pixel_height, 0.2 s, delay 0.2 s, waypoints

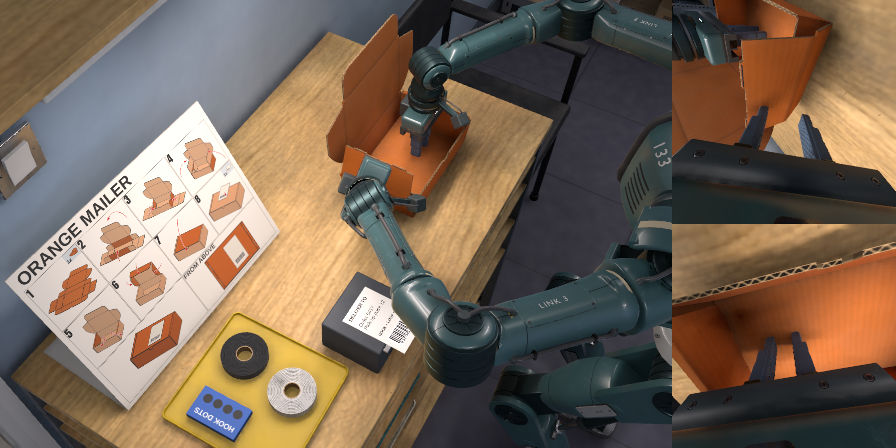R 171 1128 1023, 1 100 0, -50 0 -86, 22. L 49 1035 850, 0 65 76, -38 70 -61, 42. Base. Camera 1143, 0 81 59, 100 0 0

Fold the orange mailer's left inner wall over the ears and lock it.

R418148005500500499501 L366175099504492507531 B500500500
